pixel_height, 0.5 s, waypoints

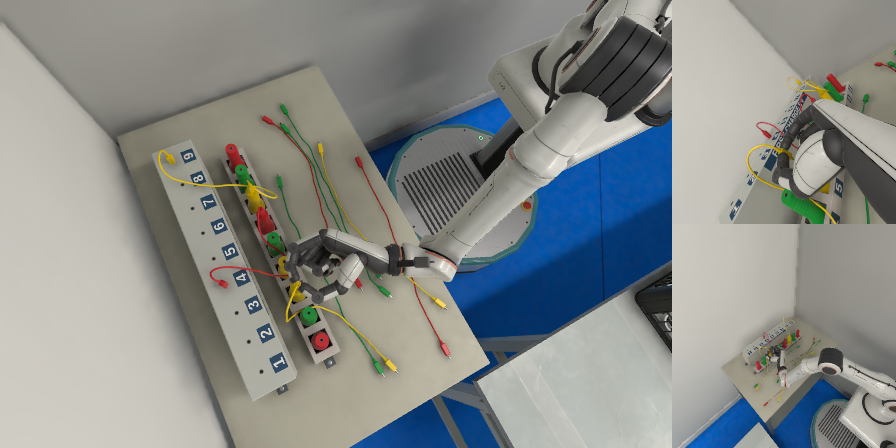R -28 744 112, -77 14 -62, -63 0 78, 0, tips 25 52 154, 28 79 156, 9 64 89, -15 61 79, -31 59 72. Base. Camera 891, 7 95 31, 100 -7 0

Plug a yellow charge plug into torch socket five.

R292286142494501497500t503522489i502479487m500500500r500500500l501500500 B500500500
